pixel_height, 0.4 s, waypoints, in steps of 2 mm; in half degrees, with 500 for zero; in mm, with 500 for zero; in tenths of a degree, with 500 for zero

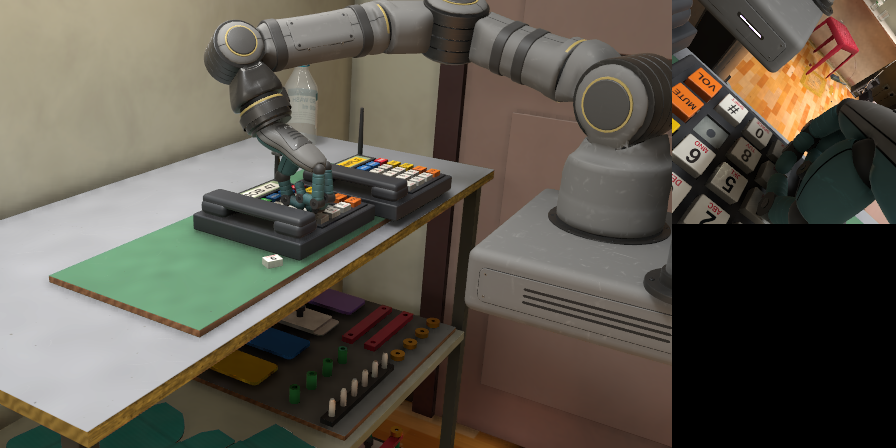R -27 343 926, 0 100 -1, 80 0 -60, 0, tips 15 31 90, 16 45 91, 5 37 62. Base. Camera 1094, 1 36 93, 100 -4 0

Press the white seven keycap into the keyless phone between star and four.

R304223368t500504500i500497501m500500500 B500500500
